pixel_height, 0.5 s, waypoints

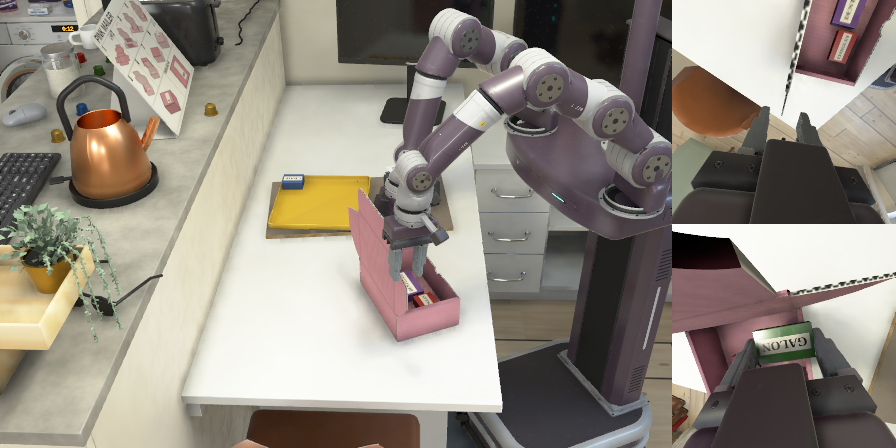R 55 1033 1450, -30 94 -15, -31 5 95, 77. L 91 936 1212, -8 100 -2, 93 9 35, 40. Base. Camera 1164, -3 56 83, 100 5 0

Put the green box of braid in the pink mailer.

R383262104506497500491 L406269229 B500500500
